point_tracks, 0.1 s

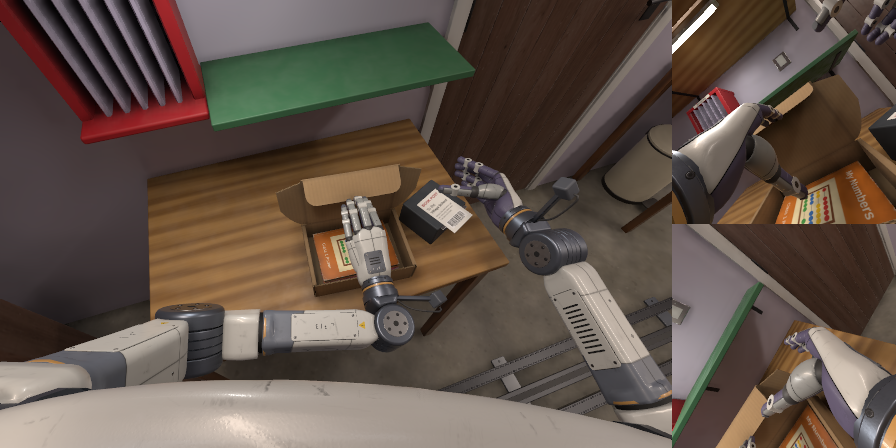R 237 -97 649, -84 -37 39, 54 -54 64, 96, tips 15 -12 123, 21 106 124, 4 106 125, -13 107 122, -28 104 102. L 62 9 696, -17 -39 91, 11 91 41, 96, tips 15 19 120, 21 -109 122, 4 -113 122, -13 -111 119, -28 -109 99. Base. Head 3 57. Camera 731, 0 -55 -84
0: (516.7, 194.8, 0.603)
1: (444.1, 188.2, 0.612)
2: (461.5, 162.3, 0.687)
3: (0.015, -0.012, 0.123)
4: (0.021, 0.106, 0.124)
5: (0.004, 0.106, 0.125)
6: (-0.013, 0.107, 0.122)
7: (-0.028, 0.104, 0.102)
10: (380.4, 253.4, 0.588)
11: (365.7, 250.5, 0.720)
12: (361.5, 201.9, 0.673)
13: (0.015, 0.019, 0.120)
14: (0.021, -0.109, 0.122)
15: (0.004, -0.113, 0.122)
16: (-0.013, -0.111, 0.119)
17: (-0.028, -0.109, 0.099)
base: (0.000, 0.000, 0.000)
head: (0.055, 0.993)

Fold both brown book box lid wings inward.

0: (514.5, 195.7, 0.605)
1: (442.1, 189.1, 0.614)
2: (459.9, 162.7, 0.688)
10: (386.6, 255.3, 0.549)
11: (371.2, 259.2, 0.680)
12: (365.0, 206.3, 0.645)
13: (0.015, 0.014, 0.123)
14: (0.021, -0.106, 0.124)
15: (0.004, -0.107, 0.125)
16: (-0.013, -0.107, 0.121)
17: (-0.028, -0.105, 0.101)
